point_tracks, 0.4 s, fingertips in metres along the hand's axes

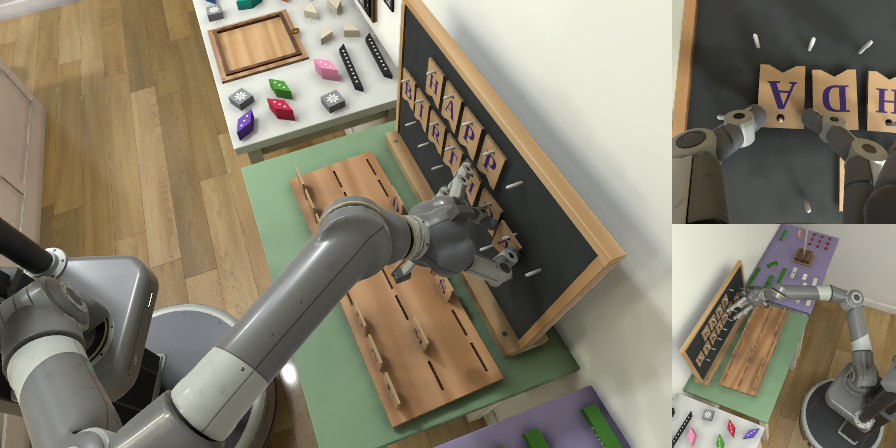R 253 23 679, 84 2 55, -32 -79 52, 37, tips 0 -31 176, 30 124 158, 0 29 178, -30 124 157. Base. Camera 851, -8 -53 -85
0: (442.3, 237.1, 0.613)
1: (505.0, 252.4, 0.664)
2: (486.5, 223.3, 0.693)
3 thumb: (0.000, -0.031, 0.176)
4 index: (0.030, 0.124, 0.158)
5 middle: (0.000, 0.029, 0.178)
6 ring: (-0.030, 0.124, 0.157)
base: (0.000, 0.000, 0.000)

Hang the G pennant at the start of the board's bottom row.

0: (446.2, 235.4, 0.613)
1: (508.9, 251.2, 0.664)
2: (489.7, 221.4, 0.694)
3 thumb: (0.000, -0.032, 0.176)
4 index: (0.030, 0.125, 0.157)
6 ring: (-0.030, 0.125, 0.157)
